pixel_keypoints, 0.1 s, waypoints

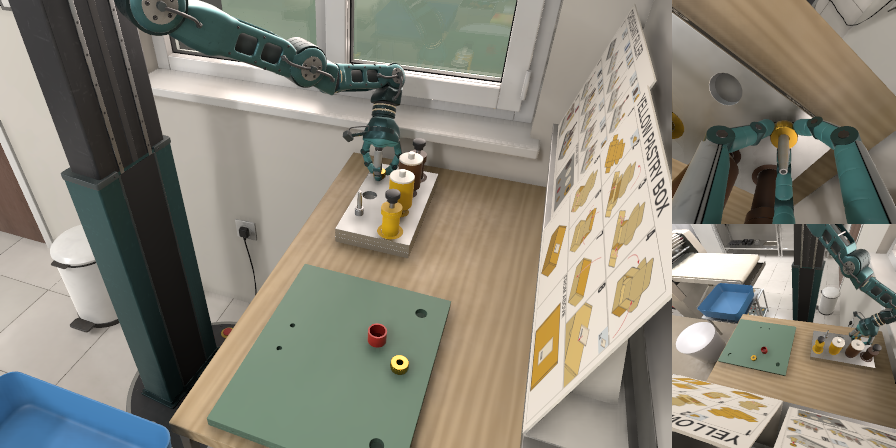R 116 -140 1394, 0 79 61, 22 -60 77, 27, tips 0 -22 152, 19 11 152, -19 11 152. Base. Camera 810, -1 -79 -61

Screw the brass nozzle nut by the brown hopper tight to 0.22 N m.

R545359499544428497542411502t500499500i501500500m499500500 B500500500
